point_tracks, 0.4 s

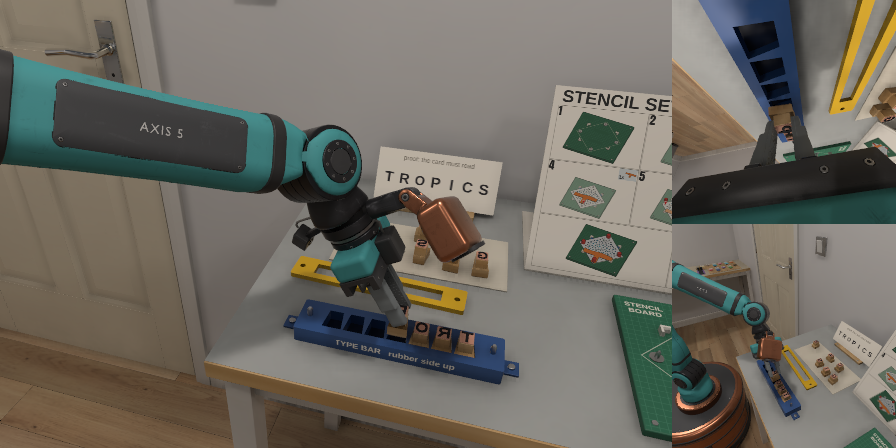R 82 111 702, 47 80 37, 28 -53 80, 21. Camera 542, 2 -84 -54
0: (355.8, 235.1, 0.658)
1: (394.7, 318.4, 0.686)
2: (400.4, 298.0, 0.719)

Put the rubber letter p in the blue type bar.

0: (355.6, 236.2, 0.661)
1: (395.7, 313.9, 0.696)
2: (398.6, 303.6, 0.713)
